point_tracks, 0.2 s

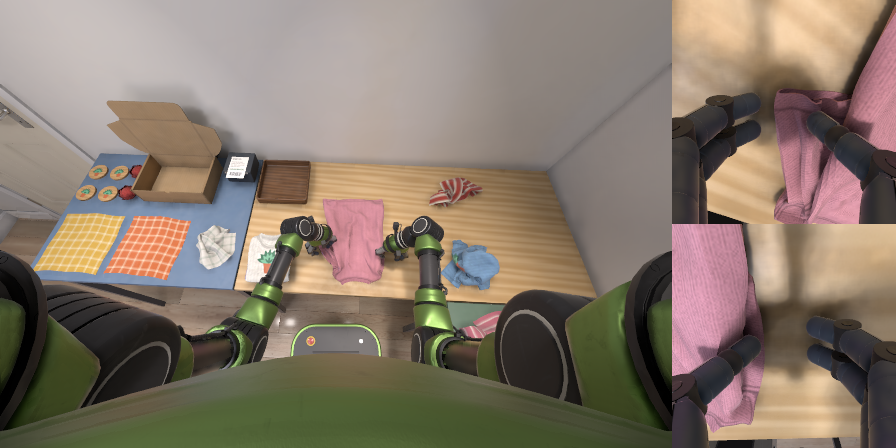R 206 123 968, 0 45 89, 100 0 0, 34, tips 0 -26 145, 12 25 146, -12 25 147. L -56 94 985, 0 46 89, 93 -34 17, 34, tips 0 26 145, 12 -25 146, -12 -25 146. Base. Head 0 63. Camera 943, 0 -45 -89
0: (395.6, 243.2, 0.861)
1: (381.9, 255.2, 0.968)
2: (396.0, 255.2, 0.968)
3: (0.000, -0.026, 0.145)
4: (0.012, 0.025, 0.146)
5: (-0.012, 0.025, 0.147)
10: (319.0, 234.2, 0.878)
11: (327.1, 244.6, 0.990)
12: (314.2, 249.5, 0.980)
13: (0.000, 0.026, 0.145)
14: (0.012, -0.025, 0.146)
15: (-0.012, -0.025, 0.146)
base: (0.000, 0.000, 0.000)
head: (0.001, 1.099)

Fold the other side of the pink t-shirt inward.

0: (395.6, 243.4, 0.863)
1: (381.9, 255.3, 0.970)
2: (396.0, 255.3, 0.970)
10: (319.1, 234.6, 0.880)
11: (327.2, 244.9, 0.992)
12: (314.2, 249.8, 0.982)
13: (0.000, 0.027, 0.145)
